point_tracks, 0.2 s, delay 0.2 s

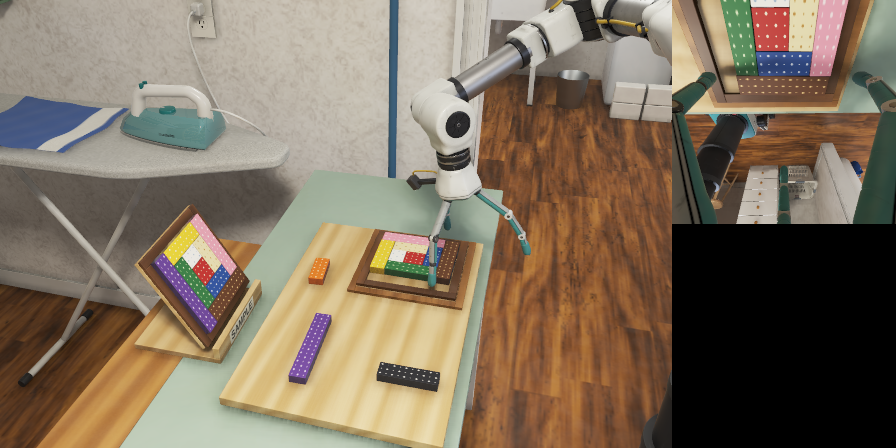R 261 61 1261, 23 84 49, 72 -48 50, 175, tips 0 -110 191, 96 55 191, -96 55 191. Base. Camera 801, -4 -84 -54
0: (459.5, 201.8, 1.203)
1: (435.9, 280.2, 1.213)
2: (496.6, 229.8, 1.310)
3: (0.000, -0.110, 0.191)
4: (0.096, 0.055, 0.191)
5: (-0.096, 0.055, 0.191)
base: (0.000, 0.000, 0.000)

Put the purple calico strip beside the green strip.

0: (439.7, 204.5, 1.161)
1: (415.1, 285.6, 1.171)
2: (478.9, 233.5, 1.270)
3: (0.000, -0.106, 0.193)
4: (0.092, 0.053, 0.193)
5: (-0.092, 0.054, 0.192)
